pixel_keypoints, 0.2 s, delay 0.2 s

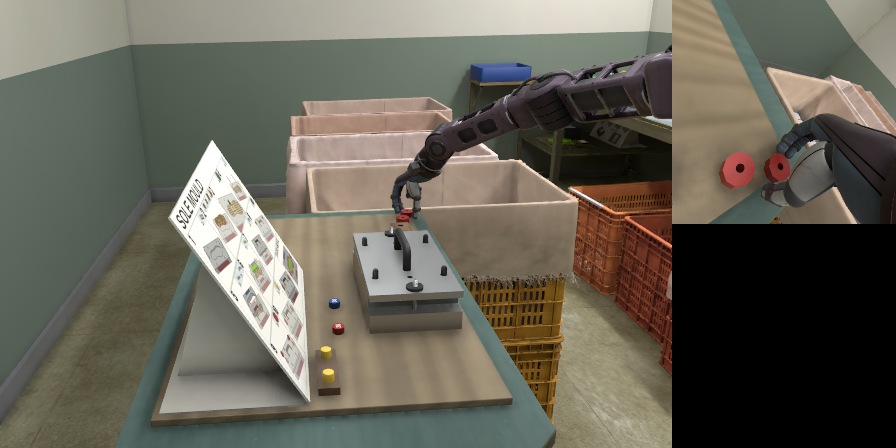R 163 -30 1429, 2 94 34, -58 -26 77, 39, tips 13 14 105, 20 65 105, 5 65 105, -8 34 55, -18 33 50. Base. Camera 483, -2 -94 -34

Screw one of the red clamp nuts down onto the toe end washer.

R570403500577483502562474498t500506500i500495500m500495500r499500500l500500500 B500500500
